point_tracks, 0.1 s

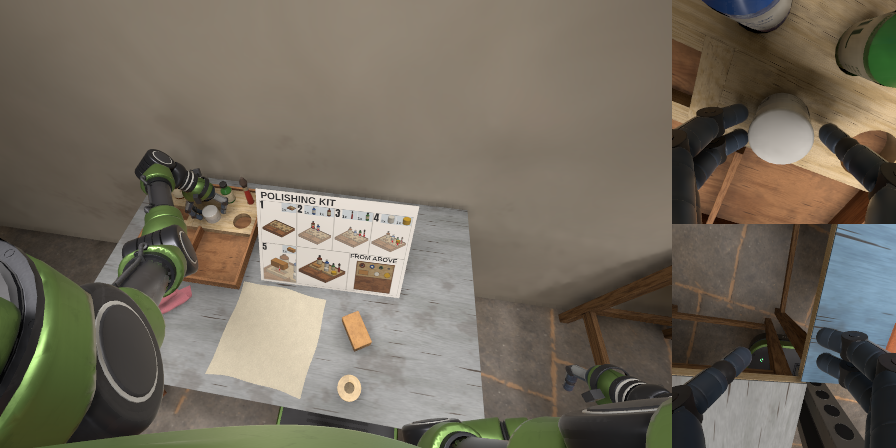R 501 372 623, 11 64 76, 11 75 -65, 53, tips 0 -36 146, 12 34 146, -12 34 146. L -410 -39 998, -2 53 85, 98 -15 11, 57, tips 0 38 145, 12 -37 147, -12 -37 146. Base. Camera 887, 0 -53 -85
0: (613.6, 391.3, 0.532)
1: (568.4, 384.9, 0.647)
2: (591.0, 425.6, 0.599)
3: (0.000, -0.036, 0.146)
4: (0.012, 0.034, 0.146)
5: (-0.012, 0.034, 0.146)
10: (196.6, 188.2, 0.896)
11: (222.1, 209.5, 1.002)
12: (197.9, 212.9, 0.993)
13: (0.000, 0.038, 0.145)
14: (0.012, -0.037, 0.147)
15: (-0.012, -0.037, 0.146)
base: (0.000, 0.000, 0.000)

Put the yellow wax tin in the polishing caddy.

0: (613.8, 391.4, 0.532)
1: (568.4, 384.9, 0.647)
2: (591.2, 425.7, 0.599)
4: (0.012, 0.035, 0.146)
5: (-0.012, 0.035, 0.146)
10: (195.1, 185.9, 0.886)
11: (221.2, 207.7, 0.991)
12: (196.5, 211.2, 0.983)
